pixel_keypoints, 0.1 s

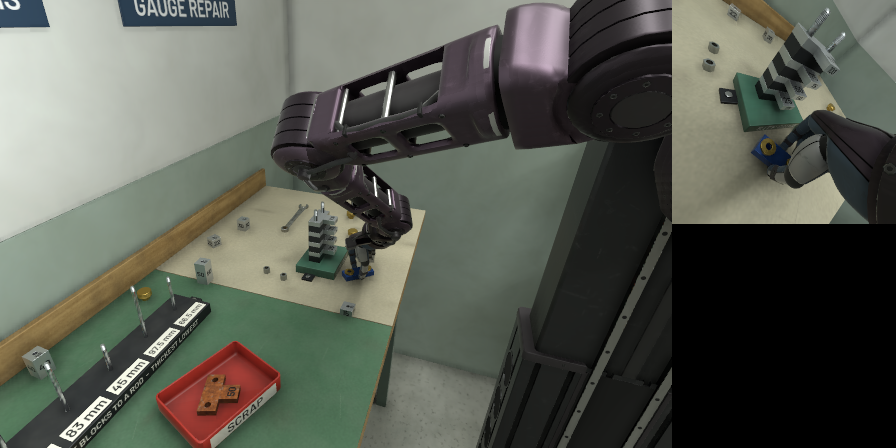R 48 100 833, -2 88 47, -38 -44 81, 12, tips 13 21 104, 13 55 105, 5 37 60, -8 34 53, -18 33 48. Base. Camera 1344, 2 -88 -47

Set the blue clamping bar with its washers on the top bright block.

R524475483524554490519547478t501515496i502486496m500500498r500500498l501500499 B500500500
